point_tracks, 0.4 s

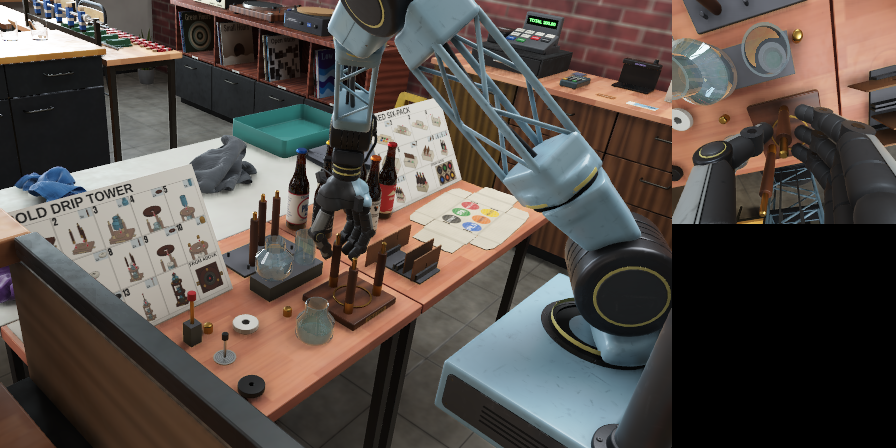R 3 53 1309, -10 88 46, 84 -17 51, 28, tips 0 -27 176, 30 22 178, 0 25 179, -30 22 178. Base. Camera 772, 10 -88 -46
0: (342.2, 198.5, 1.254)
1: (327.4, 248.5, 1.297)
2: (345.4, 244.5, 1.321)
3: (0.000, -0.027, 0.176)
4: (0.030, 0.022, 0.178)
5: (0.000, 0.025, 0.179)
6: (-0.030, 0.022, 0.178)
base: (0.000, 0.000, 0.000)

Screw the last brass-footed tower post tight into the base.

0: (342.1, 198.3, 1.254)
1: (334.2, 251.2, 1.289)
2: (338.5, 241.5, 1.329)
3: (0.000, -0.026, 0.176)
4: (0.030, 0.023, 0.178)
5: (0.000, 0.024, 0.179)
6: (-0.030, 0.024, 0.178)
